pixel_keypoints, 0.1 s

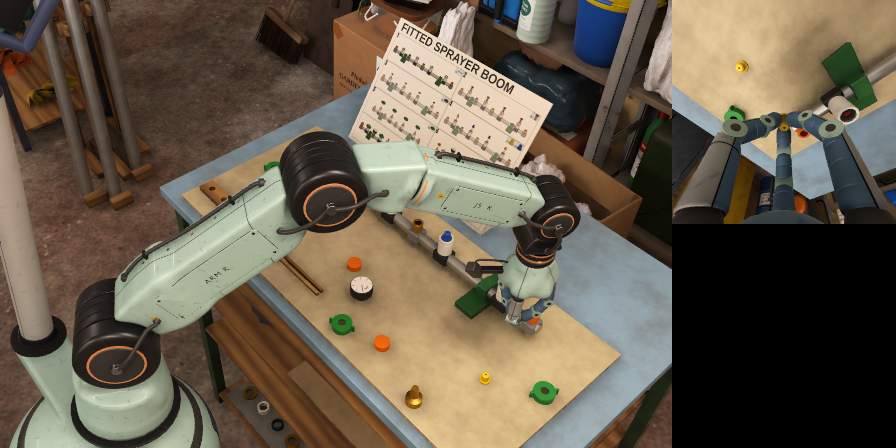R 308 153 1251, 0 70 71, 50 -62 61, 7, tips 0 -11 146, 10 6 147, -10 6 146. Base. Camera 1104, 0 -70 -71

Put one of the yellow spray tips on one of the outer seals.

R689524520674601520679590517t500512493i484490490m516491490
